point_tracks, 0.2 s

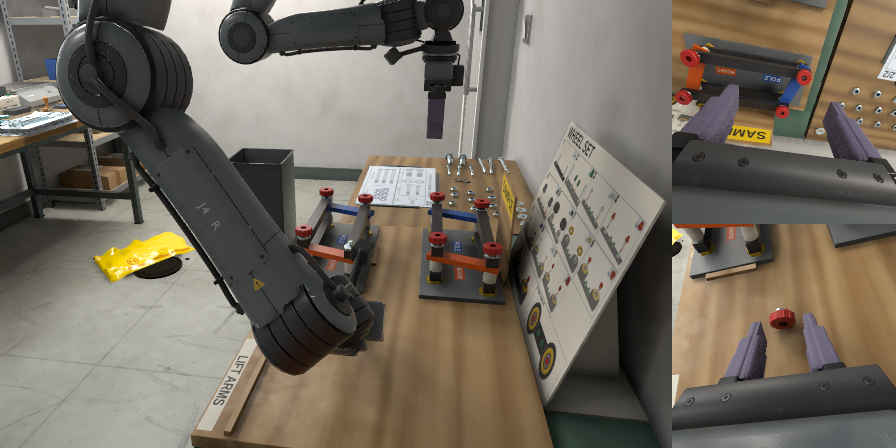R 29 146 783, 15 22 96, 98 6 -16, 42. L 192 -190 1025, 1 92 38, 19 -38 91, 94. Base. Camera 1267, -1 -92 -38
0: (344.2, 317.3, 0.667)
1: (333.9, 319.5, 0.788)
2: (375.5, 323.3, 0.778)
10: (438.2, 60.8, 0.980)
11: (434.6, 119.4, 1.077)
12: (433.6, 131.7, 0.974)
base: (0.000, 0.000, 0.000)

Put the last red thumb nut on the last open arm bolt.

0: (344.0, 317.9, 0.683)
1: (334.4, 320.1, 0.804)
2: (375.2, 323.9, 0.793)
10: (438.3, 60.8, 0.979)
11: (434.7, 119.4, 1.077)
12: (433.8, 131.7, 0.973)
